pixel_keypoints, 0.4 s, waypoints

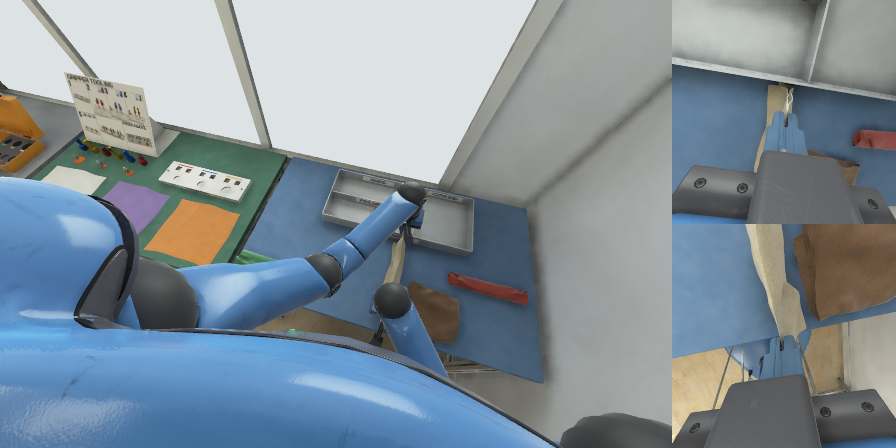R 150 254 731, 15 42 89, 95 19 -24, 2. L 233 17 870, 15 41 90, 95 19 -25, 3. Base. Camera 898, 0 -51 -86

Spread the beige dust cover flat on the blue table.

R539616539539626528544628531 L559484531560508526556507523 B500500500
